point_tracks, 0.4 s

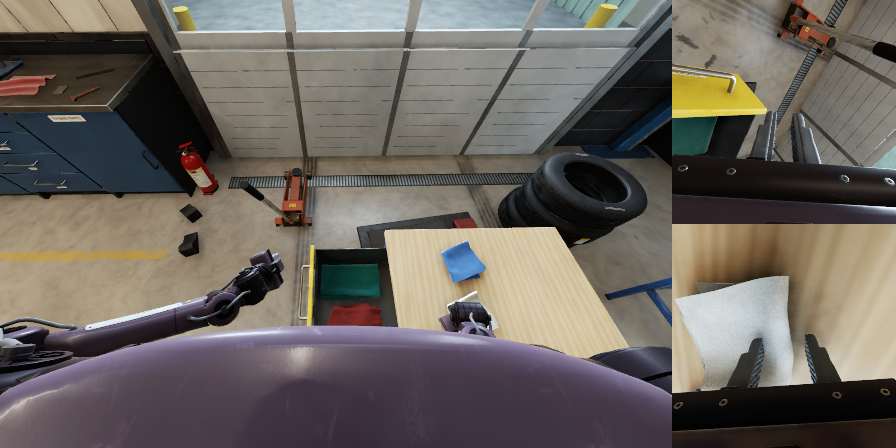R 389 318 738, 30 43 85, -91 39 12, 42. L -195 118 757, 6 -17 98, -37 -92 -14, 15. Base. Head 0 58. Camera 1618, 0 -53 -85
0: (461.7, 318.1, 0.636)
1: (464.5, 317.6, 0.734)
2: (445.8, 324.2, 0.742)
10: (263.0, 272.6, 0.639)
11: (274.1, 253.9, 0.754)
12: (278.4, 263.4, 0.759)
base: (0.000, 0.000, 0.000)
head: (0.001, 1.011)

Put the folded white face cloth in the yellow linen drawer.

0: (461.0, 318.5, 0.640)
1: (463.0, 318.3, 0.739)
2: (446.1, 324.2, 0.746)
10: (263.0, 272.6, 0.639)
11: (274.1, 253.9, 0.754)
12: (278.4, 263.3, 0.759)
